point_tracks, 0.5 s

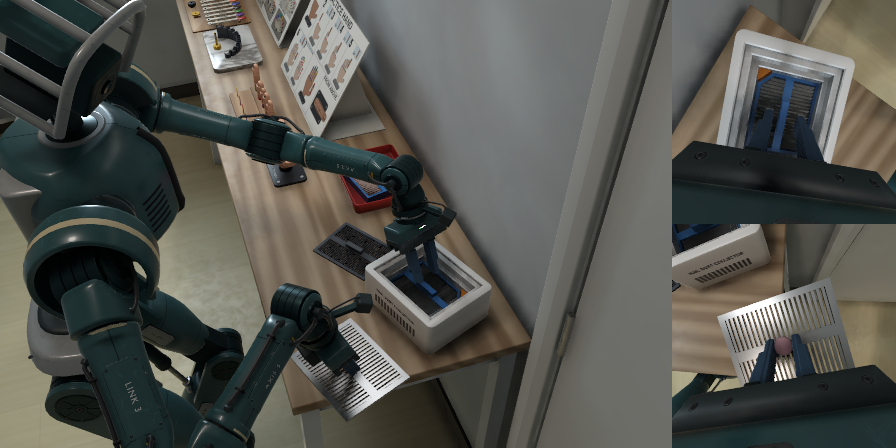R 19 233 1172, 37 53 76, 52 56 -64, 23. L 175 92 1349, 26 87 42, -80 43 -41, 30. Base. Camera 1095, -5 -73 -68
0: (318.8, 331.1, 1.080)
1: (339.7, 351.8, 1.186)
2: (353.0, 369.1, 1.158)
10: (411.5, 216.6, 1.299)
11: (414.9, 276.4, 1.339)
12: (434.1, 264.6, 1.359)
base: (0.000, 0.000, 0.000)

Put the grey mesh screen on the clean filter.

0: (318.7, 330.8, 1.080)
1: (343.0, 356.0, 1.178)
2: (349.3, 364.3, 1.165)
10: (380.6, 183.9, 1.318)
11: (386.5, 243.2, 1.361)
12: (404.3, 230.8, 1.383)
